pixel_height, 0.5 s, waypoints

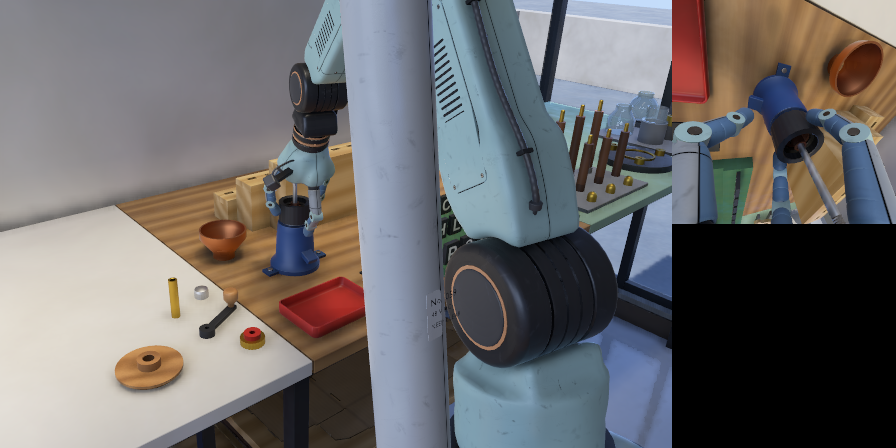R -54 435 995, -13 94 30, -40 -33 86, 65, tips 0 -47 146, 34 18 150, -35 13 149. Base. Camera 552, 1 42 91, 100 -3 0

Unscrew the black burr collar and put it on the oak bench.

R304210113498426499485t500500500i484493497m518498497
